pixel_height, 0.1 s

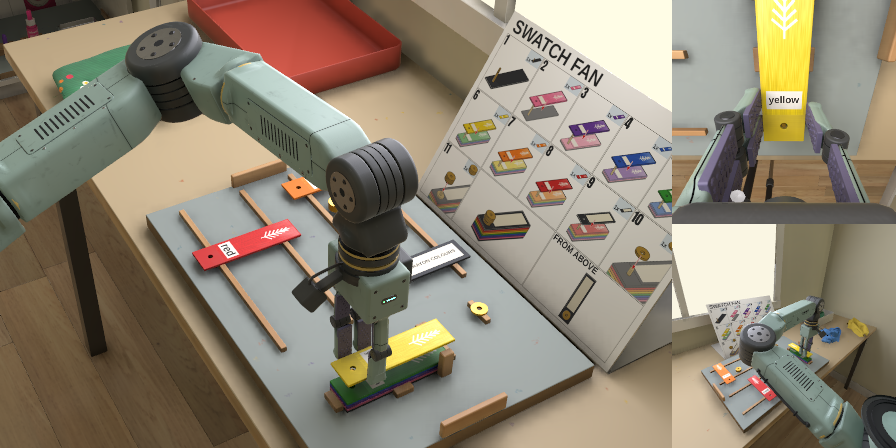R 41 819 775, 0 100 0, 50 0 -87, 39. Base. Camera 903, 1 63 78, 100 -1 0

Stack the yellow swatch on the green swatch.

R363354082500500500491 B500500500
